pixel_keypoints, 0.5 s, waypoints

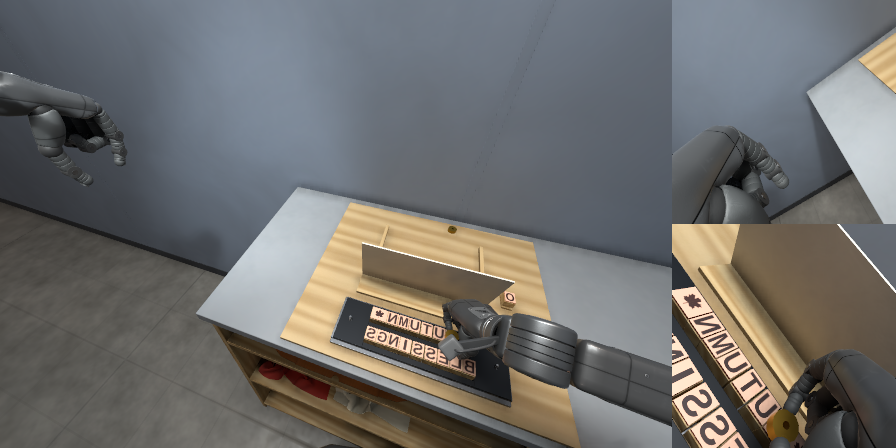R 237 233 556, 0 74 67, -6 -67 74, 10, tips 17 29 106, 18 64 108, 6 45 62, -10 43 55, -22 42 51. L -349 -85 407, 0 74 68, -29 65 -70, 26, tips 15 -19 124, 15 -75 125, 6 -44 75, -10 -40 66, -22 -39 60. Base. Head 7 42. Camera 1468, 0 -74 -68

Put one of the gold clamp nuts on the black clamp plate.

R545589570540643569538631553t500505498i501494497m500500500r500499500l501500500 L209282502253425502280403501t500500500i500500500m500500500r500500500l501500499 B500500500
